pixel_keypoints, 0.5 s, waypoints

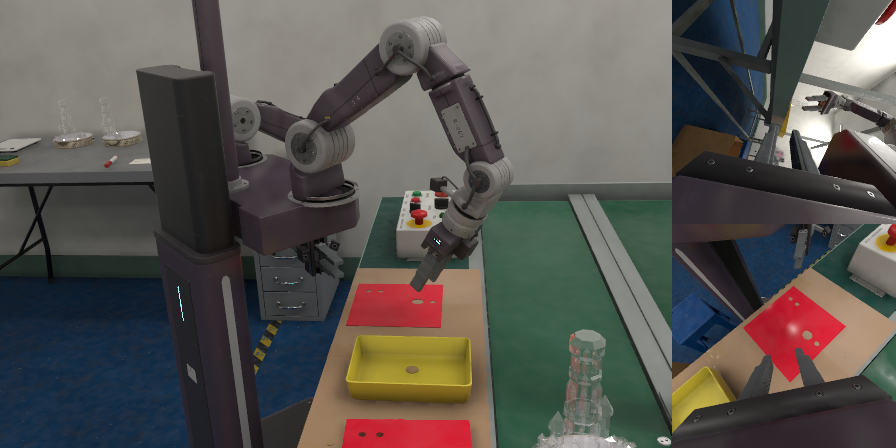R 170 104 1324, -32 70 63, 65 -32 69, 39. L 2 103 1626, 44 29 -85, -5 -94 -35, 22. Camera 661, -6 -94 -35

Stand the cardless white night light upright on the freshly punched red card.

R642497437620604380608575422 L477535508497548509497572509
